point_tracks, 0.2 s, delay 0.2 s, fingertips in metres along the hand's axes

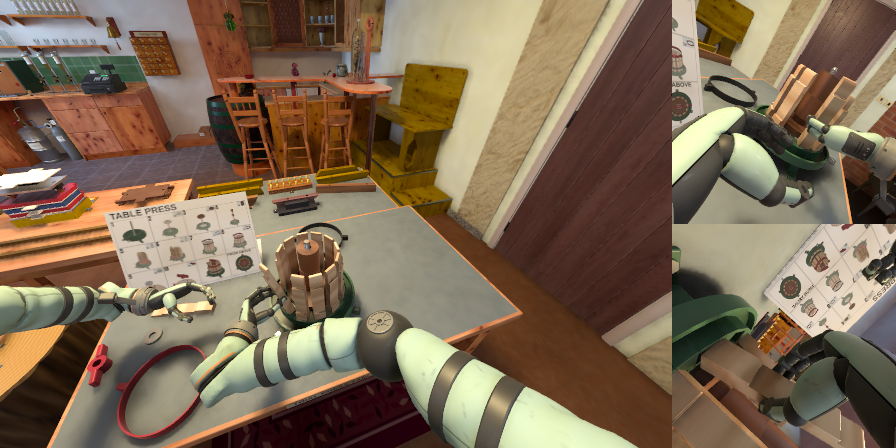R -146 178 561, 68 -32 66, -73 -34 59, 25, tips 13 19 104, 19 56 105, 6 57 105. L -326 202 535, 85 47 -24, -49 53 -69, 42, tips 13 -12 104, 20 -66 105, 5 -67 106. Base. Head 0 32. Camera 630, -1 -78 -62
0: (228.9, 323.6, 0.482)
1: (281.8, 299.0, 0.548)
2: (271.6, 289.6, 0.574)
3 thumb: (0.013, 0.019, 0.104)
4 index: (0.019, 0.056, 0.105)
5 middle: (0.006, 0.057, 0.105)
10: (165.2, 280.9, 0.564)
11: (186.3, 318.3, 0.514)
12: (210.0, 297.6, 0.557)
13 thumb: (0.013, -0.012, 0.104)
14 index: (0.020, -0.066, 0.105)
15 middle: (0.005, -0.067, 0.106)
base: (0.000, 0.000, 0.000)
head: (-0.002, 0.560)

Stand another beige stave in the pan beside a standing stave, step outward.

0: (238.0, 318.9, 0.480)
1: (287.1, 298.1, 0.561)
2: (279.7, 291.4, 0.577)
3 thumb: (0.015, 0.041, 0.098)
4 index: (0.018, 0.043, 0.102)
5 middle: (0.005, 0.047, 0.102)
10: (165.2, 280.8, 0.564)
11: (186.3, 318.3, 0.514)
12: (210.1, 297.5, 0.557)
14 index: (0.020, -0.067, 0.105)
head: (-0.005, 0.560)
